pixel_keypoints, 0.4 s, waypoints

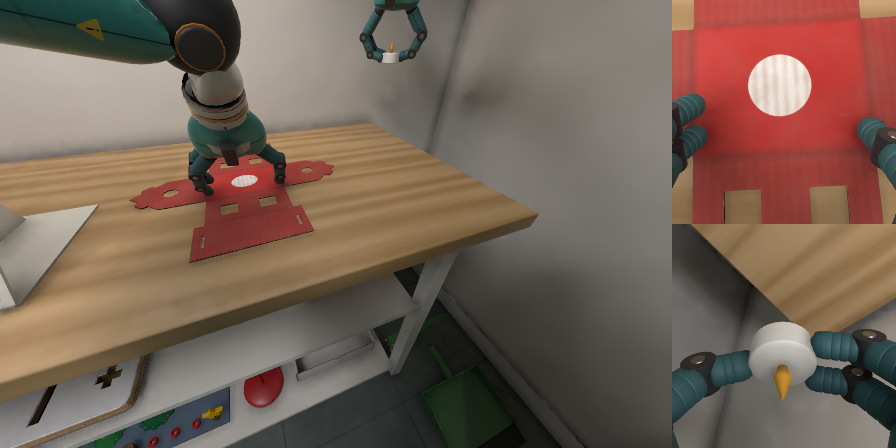R 123 -372 511, 7 60 80, -96 -19 22, 30, tips 0 -26 130, 12 23 130, -12 20 130. L -159 -77 389, -19 35 92, 96 -14 25, 100, tips 0 58 146, 12 -58 147, -12 -60 146. Base. Head -32 39. Camera 205, 0 -78 -63

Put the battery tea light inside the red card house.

R561145502561256505545255498t500506498i500494497m500497499 L431376445471446466395459444t500508498i500500500m500503501 B500500500
